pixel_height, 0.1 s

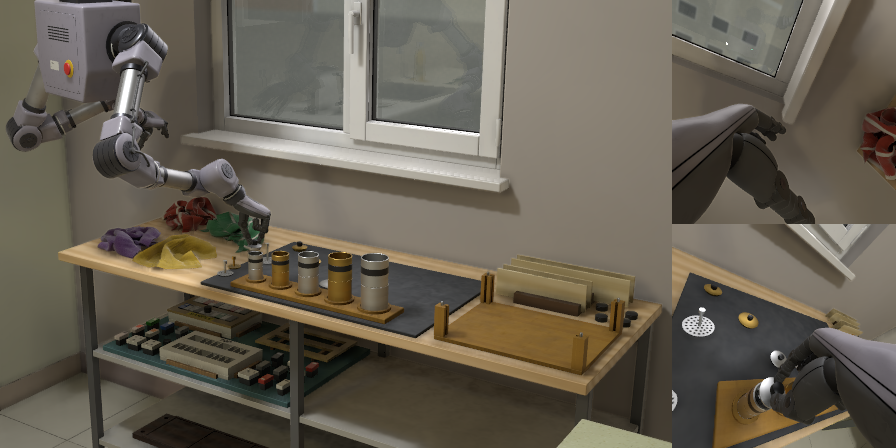R -217 826 2625, 0 100 0, 93 0 36, 5, tips 15 31 124, 21 57 125, 5 45 63, -12 43 55, -28 40 51. L -612 685 3269, -20 81 56, -65 31 -69, 96, tips 15 12 123, 26 -105 124, 5 -106 125, -16 -106 122, -40 -102 103. Base. Camera 970, 0 28 96, 100 -1 0

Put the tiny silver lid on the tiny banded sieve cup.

R255239143500500500495t504513496i499487495m500499501r500500500l500500500 L151140285
